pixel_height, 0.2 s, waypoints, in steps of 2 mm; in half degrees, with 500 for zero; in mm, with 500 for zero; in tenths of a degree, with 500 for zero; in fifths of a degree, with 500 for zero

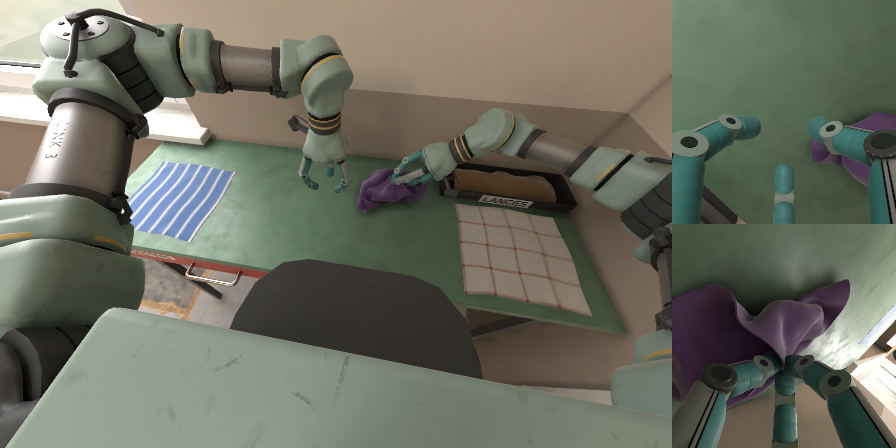R 172 449 447, -69 71 12, -71 -70 9, 0, tips 0 -10 148, 4 4 149, -6 5 148. L -21 394 389, 0 100 3, 18 -3 98, 45, tips 0 31 146, 27 -15 147, -27 -15 147. Base. Head 10 56. Camera 1243, 0 83 56, 100 0 0

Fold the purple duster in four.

R397179397500500500549t500534476i462476459m536478462 L327180425500500500499t500500500i500501500m500500500 B500500500
